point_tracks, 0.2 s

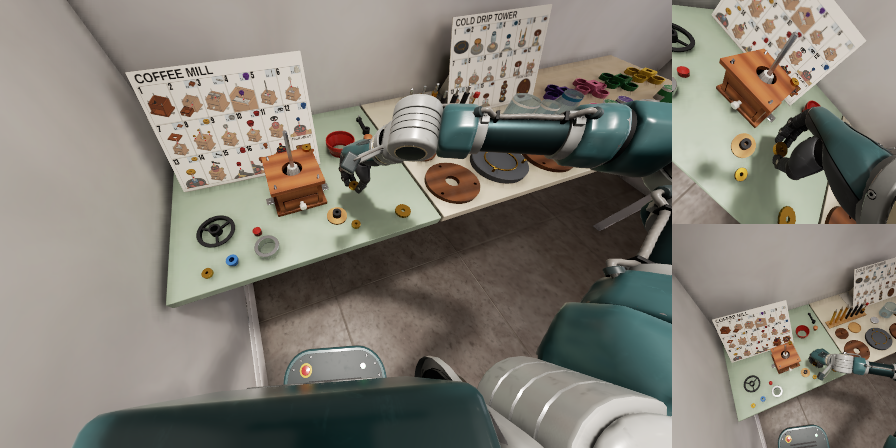R 44 -95 533, 0 55 84, -56 -69 46, 16, tips 15 31 124, 24 61 125, 6 62 125, -10 43 56, -22 42 51. Base. Camera 513, 0 -54 -84
0: (357.5, 139.6, 0.433)
1: (357.9, 187.7, 0.525)
2: (348.9, 178.4, 0.541)
3: (0.015, 0.031, 0.124)
4: (0.024, 0.061, 0.125)
5: (0.006, 0.062, 0.125)
6: (-0.010, 0.043, 0.056)
7: (-0.022, 0.042, 0.051)
base: (0.000, 0.000, 0.000)

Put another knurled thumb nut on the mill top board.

0: (336.3, 120.0, 0.417)
1: (338.6, 171.2, 0.512)
2: (333.4, 165.8, 0.522)
3: (0.017, 0.046, 0.119)
4: (0.022, 0.052, 0.122)
5: (0.006, 0.054, 0.122)
6: (-0.010, 0.042, 0.056)
7: (-0.021, 0.041, 0.051)
